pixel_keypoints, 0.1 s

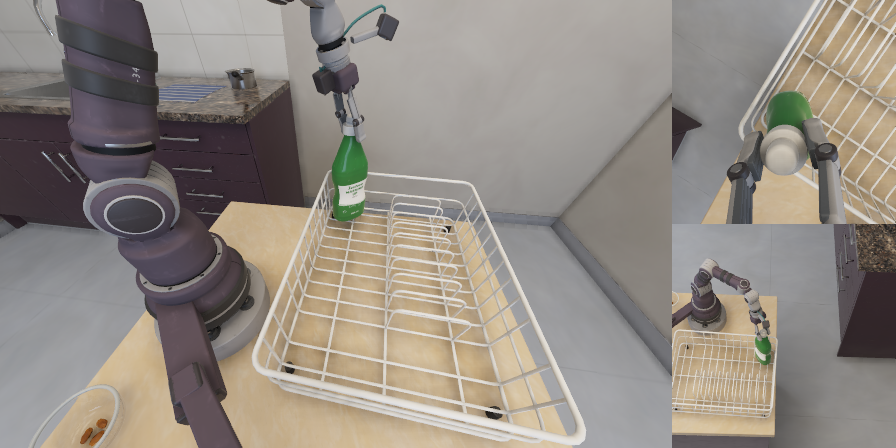R 29 -172 403, 27 55 79, 59 56 -59, 29. Camera 392, 0 -73 -68

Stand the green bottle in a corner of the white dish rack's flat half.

R495259532510365503517370547
